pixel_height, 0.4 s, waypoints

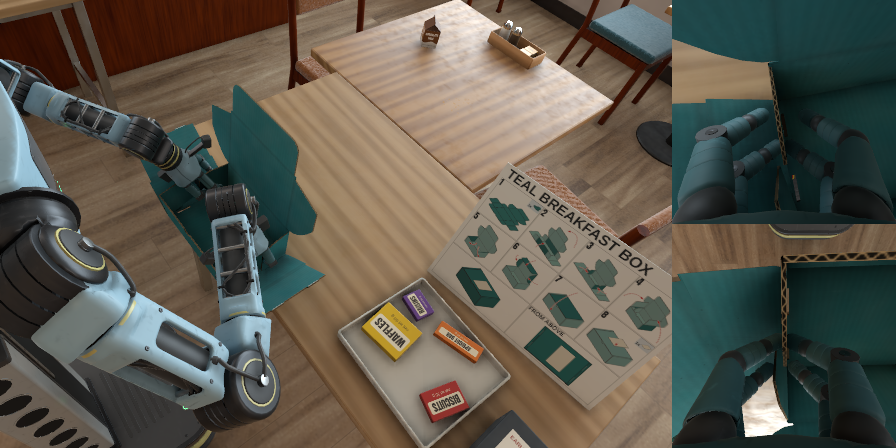R -74 845 521, 16 98 13, -62 0 78, 0, tips 18 -6 130, 19 8 127, -19 12 132, -19 -18 129. L -202 857 728, 46 85 25, 47 0 -88, 30, tips 18 23 131, 19 -23 131, -19 -7 126, -19 8 126. Base. Camera 899, 9 80 59, 99 -11 0

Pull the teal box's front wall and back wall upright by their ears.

R273248053500499500500t500509496i500494497m500500500r500501500 L228176041500501500499t500501501i500500500m500506497r500494497 B500500500
